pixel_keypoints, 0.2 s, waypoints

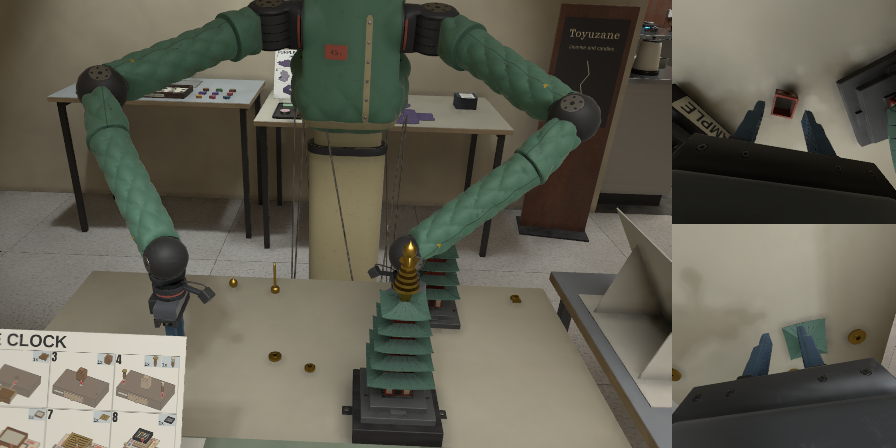R -352 255 1231, -2 89 45, -1 45 -89, 36. L 160 257 1373, -3 90 44, 73 -29 62, 52. Base. Camera 889, 3 -90 -44

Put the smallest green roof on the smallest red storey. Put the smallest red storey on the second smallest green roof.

R311622489321677490313703489 L567593500573645500554663500 B500500500
